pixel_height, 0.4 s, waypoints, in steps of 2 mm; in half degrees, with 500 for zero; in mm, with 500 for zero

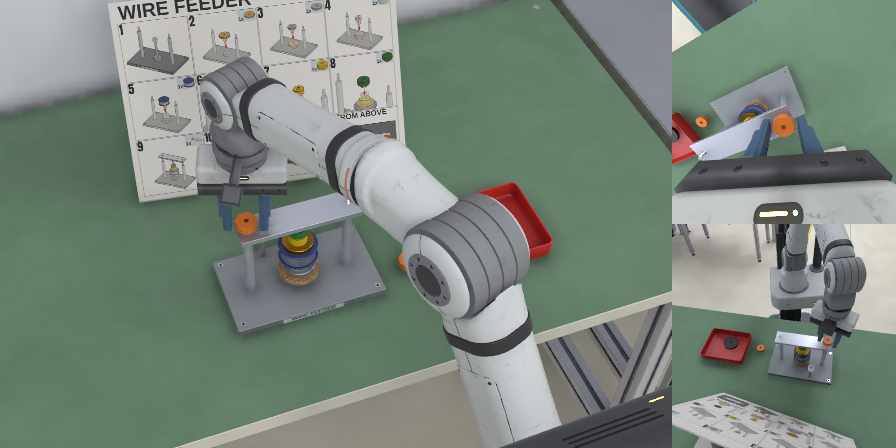R -97 1087 929, 0 100 0, -100 0 -3, 37. Camera 2099, 1 76 65, 100 -2 0

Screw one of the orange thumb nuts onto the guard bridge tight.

R245219506500449500500
